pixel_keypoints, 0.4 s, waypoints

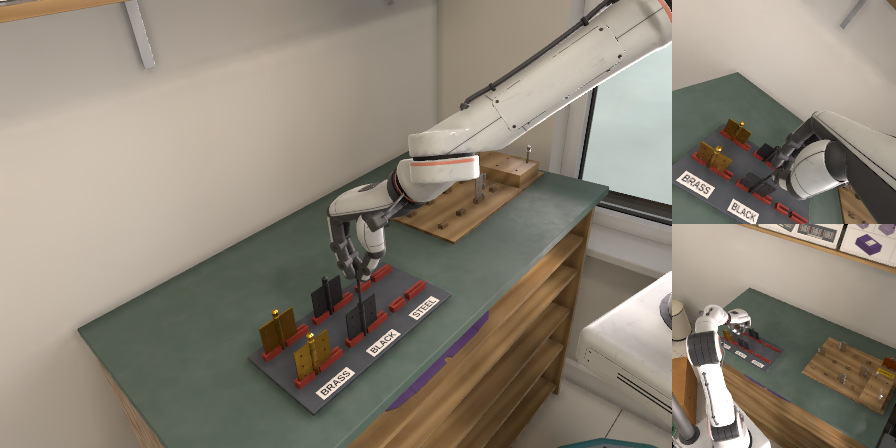R 39 77 840, 3 82 58, -70 -39 59, 0, tips 23 54 176, 34 75 178, 9 75 178, -14 61 79, -31 60 72. Base. Camera 671, -11 -85 -51

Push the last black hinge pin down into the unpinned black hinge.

R522492507526578508518570507t500510498i499494498m499494497r500500500l501500500 B500500500
